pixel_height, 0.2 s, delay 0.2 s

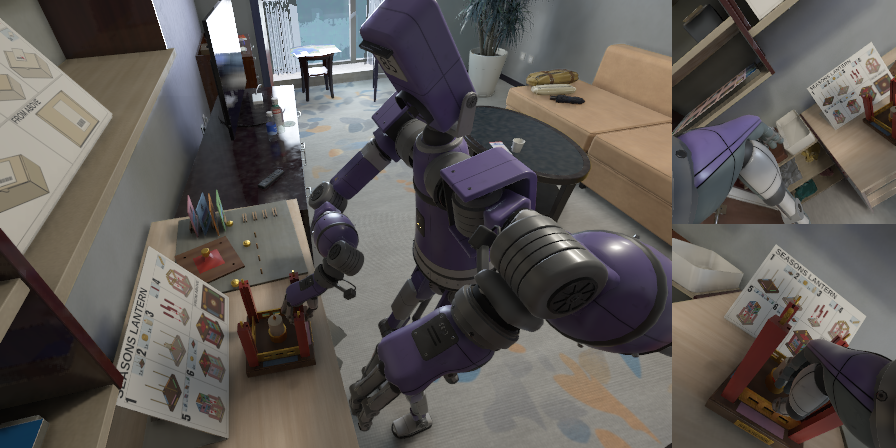R -127 794 580, -14 99 -3, -97 -14 -18, 14, tips 15 32 125, 23 61 126, 6 61 126, -10 40 66. L 67 430 210, 0 100 0, 97 0 23, 96, tips 15 12 123, 21 -106 124, 4 -106 125, -13 -107 122. Base. Camera 893, -3 63 77, 100 4 0

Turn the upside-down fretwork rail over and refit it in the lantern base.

R300319092500500500501t500500500i500499500m500500500r500500500 L405386463
